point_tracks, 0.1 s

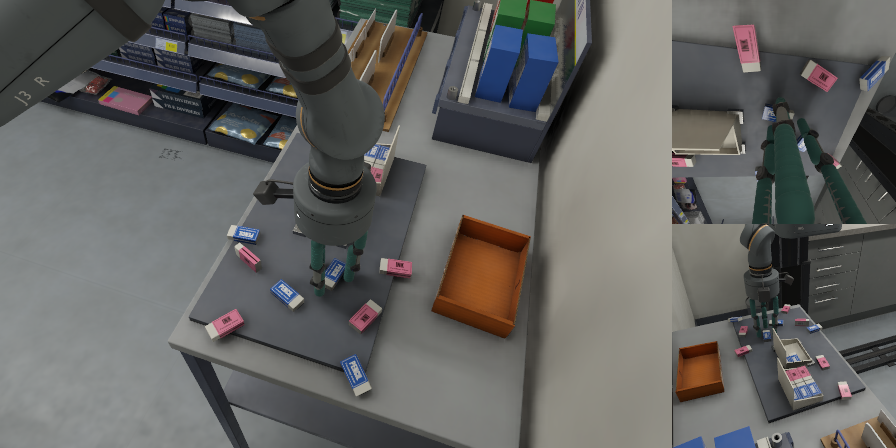R -10 75 703, -4 62 78, 51 69 -52, 44. Camera 1483, 4 -62 -78
0: (331.7, 223.3, 0.609)
1: (318.5, 257.1, 0.719)
2: (339.4, 288.2, 0.686)

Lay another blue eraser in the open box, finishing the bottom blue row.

0: (331.5, 223.7, 0.609)
1: (321.0, 261.4, 0.715)
2: (336.3, 284.2, 0.691)
